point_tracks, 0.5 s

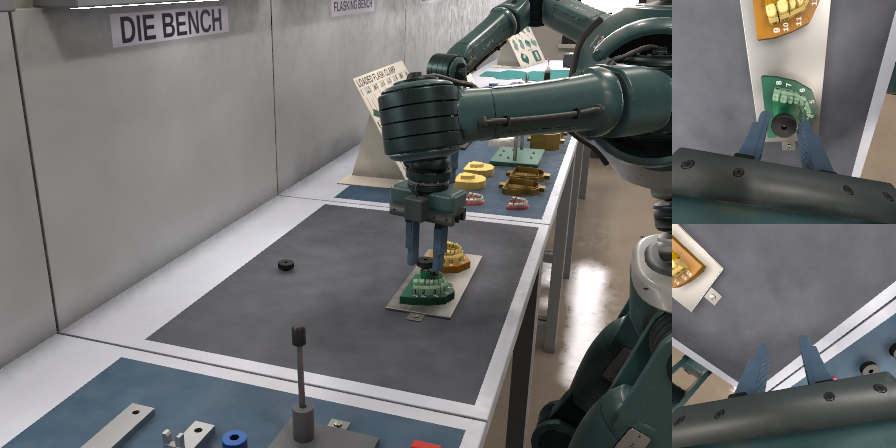R 214 -98 1437, 1 94 33, -61 -25 75, 36. L 143 58 1142, 1 95 32, 81 19 -56, 35. Base. Camera 1355, -1 -95 -33
0: (443.6, 115.1, 1.398)
1: (451.2, 177.1, 1.417)
2: (431.0, 171.5, 1.458)
10: (427.0, 186.8, 1.103)
11: (439.7, 262.7, 1.126)
12: (409.7, 255.3, 1.157)
base: (0.000, 0.000, 0.000)

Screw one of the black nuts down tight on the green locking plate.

0: (443.6, 115.2, 1.398)
1: (451.2, 177.2, 1.417)
2: (431.1, 171.6, 1.458)
10: (427.4, 186.9, 1.102)
11: (424.2, 263.3, 1.124)
12: (424.9, 254.8, 1.159)
